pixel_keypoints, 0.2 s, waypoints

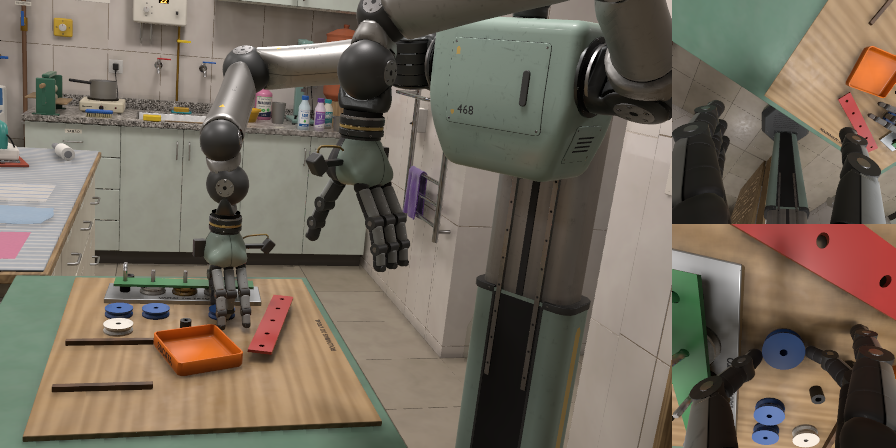R -217 153 1358, -9 96 25, 44 26 -86, 49, tips 0 -34 145, 23 80 145, 0 32 146, -23 78 144. L 20 26 992, -8 97 24, -70 -23 67, 126, tips 0 76 145, 23 -74 147, 0 -74 147, -23 -74 147. Base. Camera 527, 9 -97 -24

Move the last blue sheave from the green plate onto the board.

R388514496379595500391618492t500493500i500512493m500506500r500513493 L522398500478508500554547500 B500500500
